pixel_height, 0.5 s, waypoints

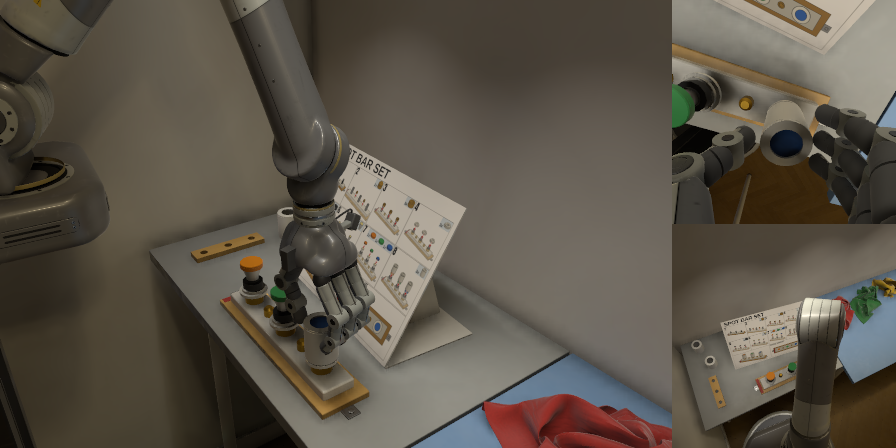R -35 540 749, 1 100 -1, 76 -2 -65, 61, tips 0 -43 176, 30 40 178, 0 42 178, -30 40 178. Camera 664, -1 45 90, 100 2 0

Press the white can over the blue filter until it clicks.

R319315133500500500501t500499500i500500500m500500500r500500500
